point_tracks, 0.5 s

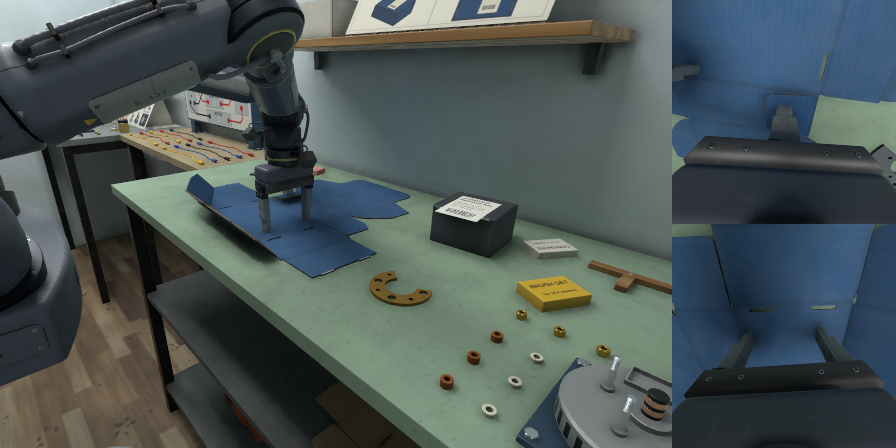R -102 -7 809, 0 93 38, -75 25 -62, 89. L -119 -83 962, 8 96 29, -63 -18 76, 0. Base. Camera 315, 0 -93 -38
0: (283.3, 162.6, 0.764)
1: (306.9, 213.4, 0.843)
2: (263.4, 226.2, 0.776)
10: (281.3, 139.8, 0.927)
11: (284.8, 188.7, 0.969)
12: (289.1, 189.6, 0.954)
base: (0.000, 0.000, 0.000)

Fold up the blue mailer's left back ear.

0: (283.0, 167.6, 0.766)
1: (306.5, 217.7, 0.846)
2: (263.3, 231.1, 0.777)
10: (245.0, 129.0, 0.911)
11: (247.2, 177.8, 0.963)
12: (251.1, 179.6, 0.949)
